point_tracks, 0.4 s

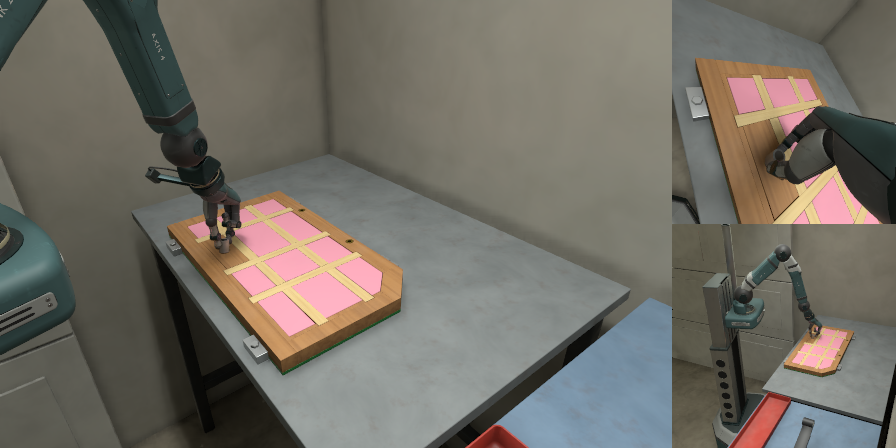R -230 32 947, -2 96 29, 41 -26 88, 8, tips 17 30 125, 16 62 126, 7 44 66. Base. Camera 524, -5 -88 -48
0: (220.4, 181.5, 0.912)
1: (219.1, 240.7, 0.935)
2: (227.5, 236.8, 0.959)
3: (0.017, 0.030, 0.125)
4: (0.016, 0.062, 0.126)
5: (0.007, 0.044, 0.066)
base: (0.000, 0.000, 0.000)

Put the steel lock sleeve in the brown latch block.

0: (215.6, 185.7, 0.901)
1: (219.7, 243.0, 0.939)
2: (225.7, 239.2, 0.956)
3: (0.017, 0.037, 0.123)
4: (0.016, 0.056, 0.123)
